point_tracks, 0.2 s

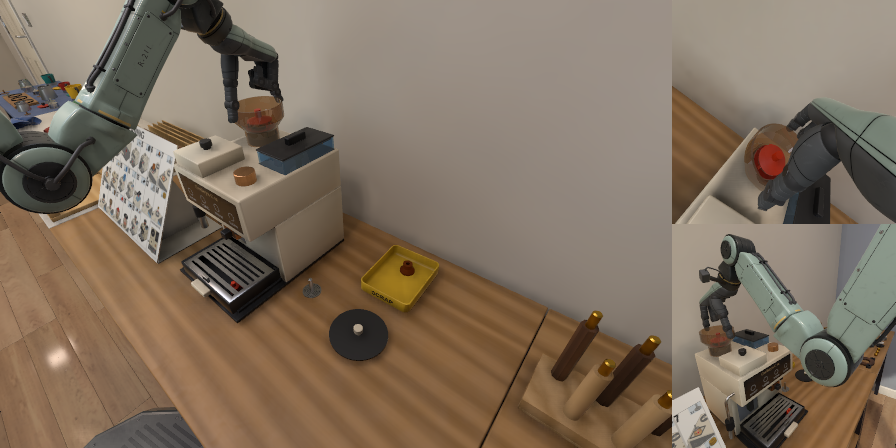R -171 -259 731, 7 78 62, 61 -52 59, 80, tips 19 -11 148, 20 121 150, 8 54 76, -14 51 67. Camera 1309, -6 -80 -60
0: (243.3, 42.0, 0.657)
1: (238.4, 111.1, 0.702)
2: (272.9, 96.7, 0.761)
3: (0.019, -0.011, 0.148)
4: (0.020, 0.121, 0.150)
5: (0.008, 0.054, 0.076)
6: (-0.014, 0.051, 0.067)

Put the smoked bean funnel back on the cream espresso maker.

0: (243.3, 42.1, 0.657)
1: (237.6, 111.4, 0.701)
2: (273.2, 96.7, 0.762)
3: (0.019, -0.014, 0.147)
4: (0.020, 0.124, 0.149)
